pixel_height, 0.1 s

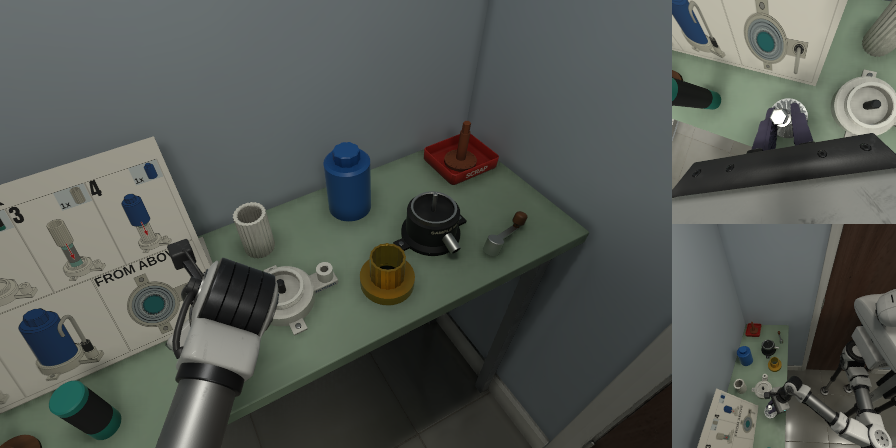R -217 512 284, -45 83 33, 59 0 81, 20. Camera 601, -5 73 68, 100 7 0

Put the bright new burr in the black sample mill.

R225301126500510501481
